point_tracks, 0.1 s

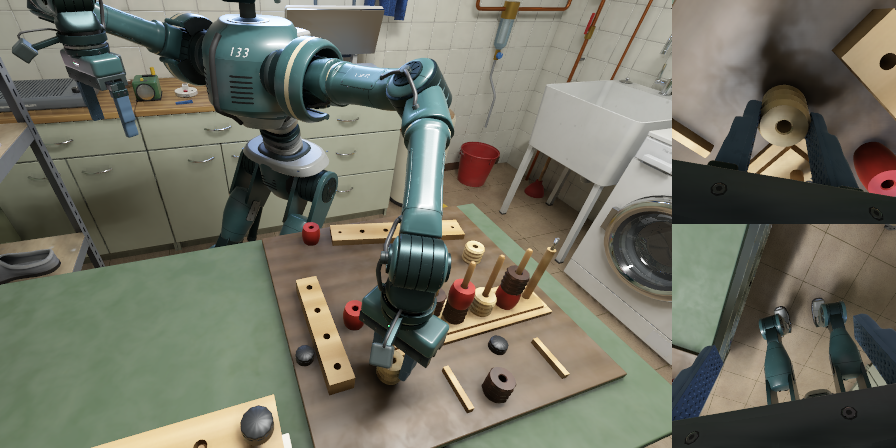R -424 -195 671, -4 79 61, -81 -38 44, 110. L 86 210 540, -4 79 61, -75 -43 50, 38. Base. Camera 544, 4 -79 -61
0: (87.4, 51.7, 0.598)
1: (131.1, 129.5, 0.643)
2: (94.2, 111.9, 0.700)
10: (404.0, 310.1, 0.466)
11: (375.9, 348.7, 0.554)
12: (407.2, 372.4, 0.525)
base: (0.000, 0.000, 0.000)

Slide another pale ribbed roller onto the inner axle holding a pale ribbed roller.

0: (87.3, 51.9, 0.597)
1: (131.1, 129.6, 0.643)
2: (94.2, 112.0, 0.699)
10: (403.9, 309.9, 0.466)
11: (378.6, 350.6, 0.552)
12: (404.1, 370.0, 0.528)
